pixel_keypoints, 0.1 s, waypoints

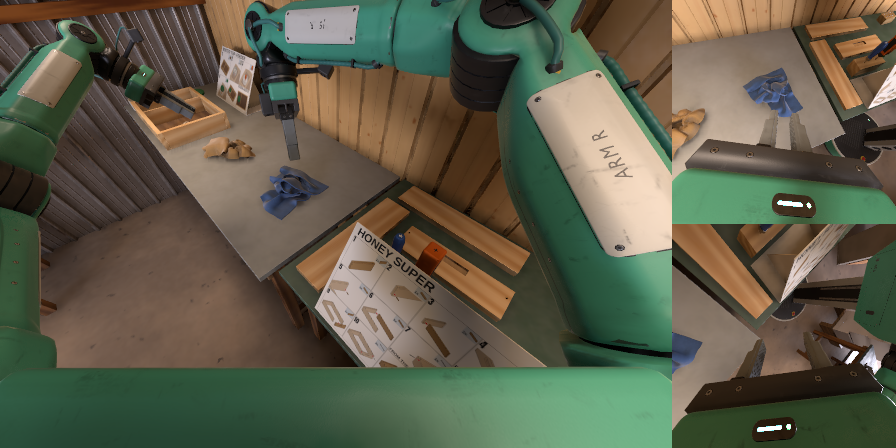R -91 -150 481, 12 93 35, 21 32 -92, 56. L -407 -312 627, 68 32 66, 25 75 -62, 18. Base. Head 0 50. Camera 1459, 0 -64 -77

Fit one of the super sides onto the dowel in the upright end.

R455304520464397523466399513 L299284500352335500354326500 B500500500
